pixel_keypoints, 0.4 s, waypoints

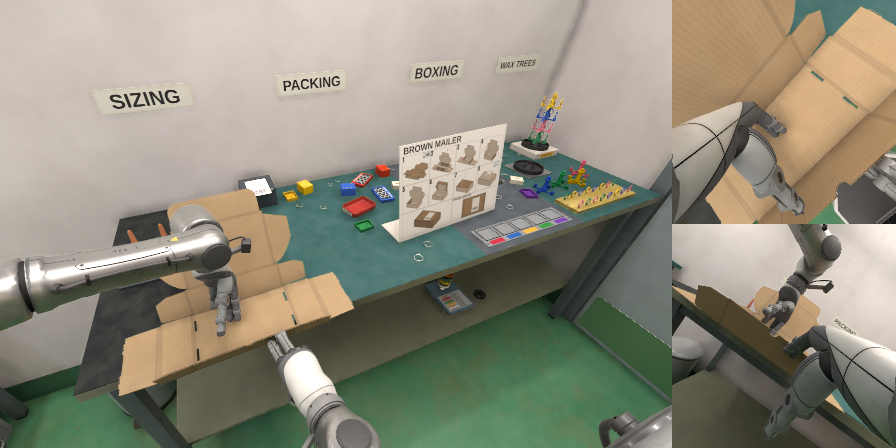R -99 299 617, -30 34 89, -41 -89 20, 104, tips 9 -10 133, 26 113 135, 7 113 135, -11 43 71. L -235 215 672, 14 99 -2, 17 -5 -98, 100, tips 9 10 133, 25 -105 137, 7 -107 136, -11 -44 72. Base. Head -23 37. Camera 1447, 0 -80 -60

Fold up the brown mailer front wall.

R450666581456720551432639568t500500501i500500500m499508499r500500500 L388572514389663499398643508t500500500i503479492m501483498r500500500
